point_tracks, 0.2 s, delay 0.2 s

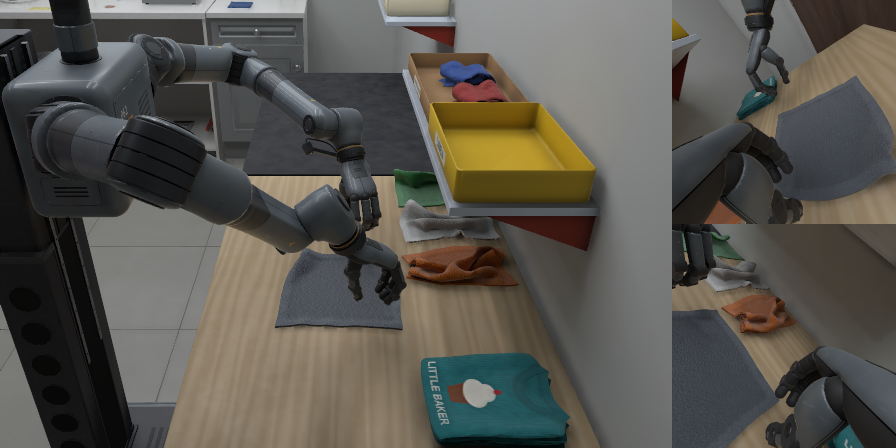R 63 125 1134, -6 86 50, 94 -13 32, 29, tips 17 24 124, 26 69 124, 6 69 125, -15 70 121. L 41 -3 1364, 1 88 47, -36 -44 83, 29, tips 17 -24 124, 26 -70 125, 6 -69 124, -15 -70 121. Base. Camera 782, 0 -86 -51
0: (374.9, 235.2, 1.073)
1: (357.0, 292.4, 1.126)
2: (381.0, 288.1, 1.142)
3: (0.017, 0.024, 0.124)
4: (0.026, 0.069, 0.124)
5: (0.006, 0.069, 0.125)
6: (-0.015, 0.070, 0.121)
10: (353.4, 172.1, 1.307)
11: (349.2, 216.9, 1.384)
12: (357.6, 226.5, 1.343)
13: (0.017, -0.024, 0.124)
14: (0.026, -0.070, 0.125)
15: (0.006, -0.069, 0.124)
16: (-0.015, -0.070, 0.121)
base: (0.000, 0.000, 0.000)

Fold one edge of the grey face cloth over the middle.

0: (338.1, 231.5, 1.062)
1: (325.0, 290.0, 1.116)
2: (349.6, 284.2, 1.132)
4: (0.025, 0.069, 0.124)
5: (0.006, 0.070, 0.125)
6: (-0.014, 0.070, 0.121)
10: (329.2, 166.6, 1.300)
11: (324.3, 211.9, 1.376)
12: (336.0, 220.6, 1.340)
14: (0.025, -0.070, 0.125)
15: (0.006, -0.070, 0.124)
16: (-0.014, -0.070, 0.121)
